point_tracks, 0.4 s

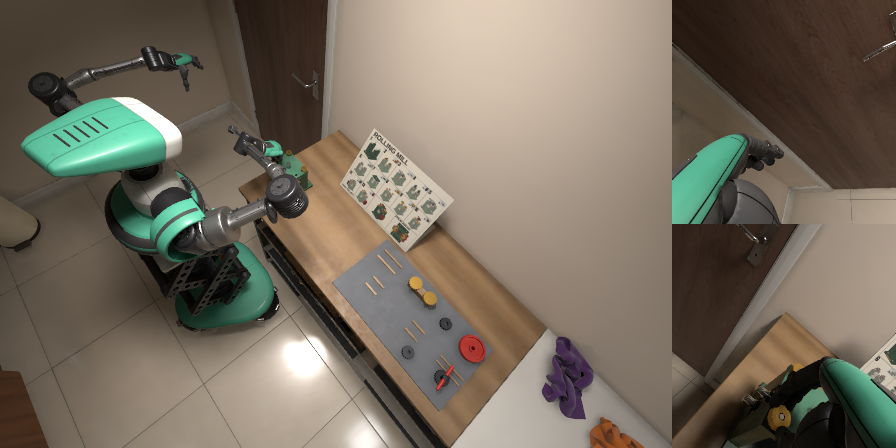R -259 -255 1278, -7 45 89, 71 -60 36, 15, tips 8 37 121, 27 64 127, 8 70 128, -10 43 56, -22 42 51. L -594 -612 1320, -1 28 96, -35 90 -26, 96, tips 15 12 123, 21 -106 124, 4 -106 125, -13 -107 122, -28 -104 102. Base. Camera 1187, 7 -46 -88
0: (267.5, 139.7, 1.171)
1: (267.6, 162.3, 1.272)
2: (274.4, 157.6, 1.284)
3: (0.008, 0.037, 0.121)
4: (0.027, 0.064, 0.127)
5: (0.008, 0.070, 0.128)
6: (-0.010, 0.043, 0.056)
7: (-0.022, 0.042, 0.051)
10: (179.4, 53.7, 1.204)
11: (186.2, 87.4, 1.304)
12: (199.3, 65.8, 1.335)
13: (0.015, 0.012, 0.123)
14: (0.021, -0.106, 0.124)
15: (0.004, -0.106, 0.125)
16: (-0.013, -0.107, 0.122)
17: (-0.028, -0.104, 0.102)
base: (0.000, 0.000, 0.000)

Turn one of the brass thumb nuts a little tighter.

0: (271.9, 134.2, 1.124)
1: (272.2, 160.5, 1.220)
2: (278.2, 151.0, 1.242)
3: (0.012, 0.027, 0.123)
4: (0.025, 0.073, 0.126)
5: (0.007, 0.075, 0.126)
6: (-0.010, 0.041, 0.060)
7: (-0.022, 0.040, 0.054)
10: (179.4, 53.7, 1.204)
11: (186.1, 87.4, 1.304)
12: (199.3, 65.8, 1.334)
